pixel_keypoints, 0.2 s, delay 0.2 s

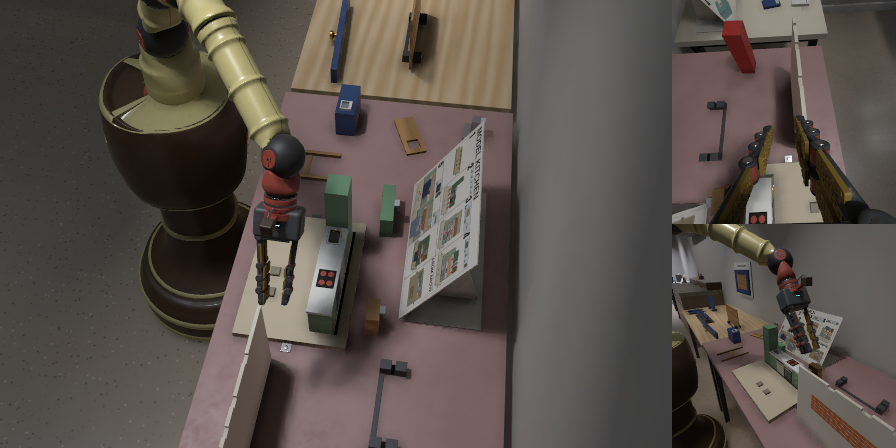R -120 135 1441, -8 94 33, -98 -13 13, 30. Base. Camera 1511, -2 -61 -79

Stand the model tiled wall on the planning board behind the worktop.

R416562476424654470399648470 B500500500
